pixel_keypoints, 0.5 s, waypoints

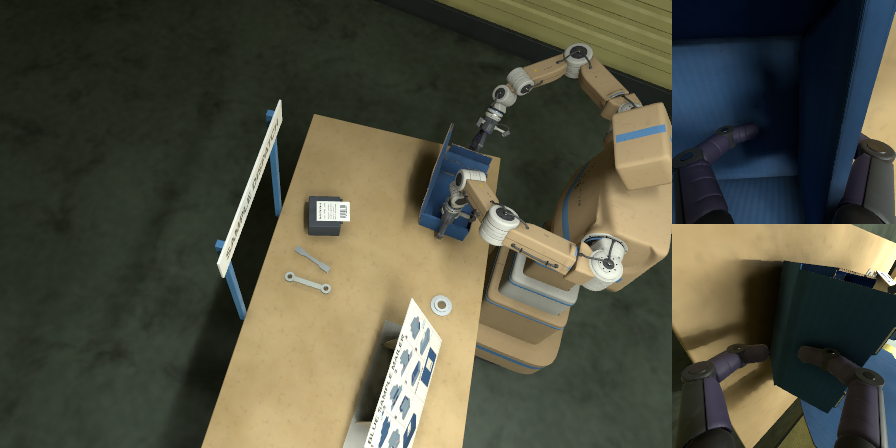R 500 -258 2007, -43 85 30, -10 28 -95, 28, tips 0 -23 130, 0 22 131. L 382 10 1947, -7 47 88, -37 80 -46, 49, tips 0 33 133, 0 -33 130. Base. Camera 2525, 6 -45 -89

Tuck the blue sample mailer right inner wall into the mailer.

R645372483627413490628418485t500500500i500500500 L613481506601520503607493506t500498499i500494507 B500500500
